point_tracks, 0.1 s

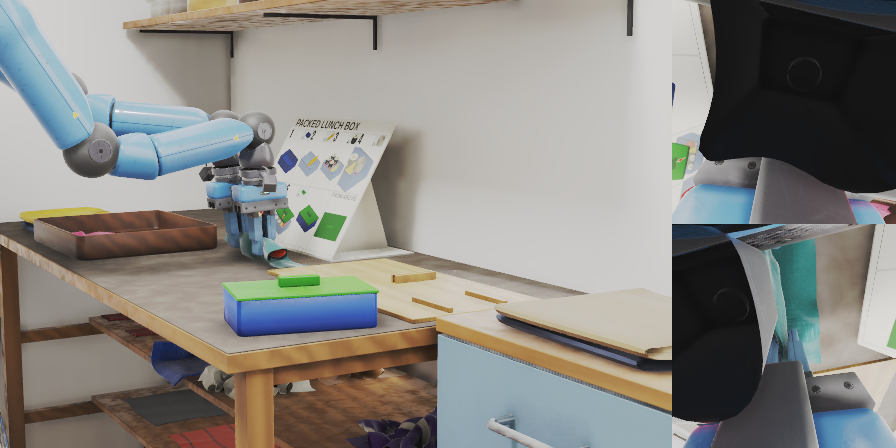R -138 45 2079, 6 99 15, 88 -12 46, 15. L -192 33 2179, 12 98 18, -88 19 -45, 12. Base. Camera 344, -1 -99 -13
0: (258.2, 184.2, 2.060)
1: (254.1, 248.0, 2.071)
2: (270.8, 245.5, 2.087)
10: (230.4, 180.1, 2.157)
11: (231.3, 240.9, 2.172)
12: (245.7, 237.8, 2.186)
base: (0.000, 0.000, 0.000)

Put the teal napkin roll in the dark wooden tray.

0: (258.2, 180.7, 2.059)
1: (255.2, 244.4, 2.071)
2: (269.9, 242.3, 2.085)
10: (230.0, 176.8, 2.156)
11: (231.5, 237.4, 2.172)
12: (244.7, 234.6, 2.185)
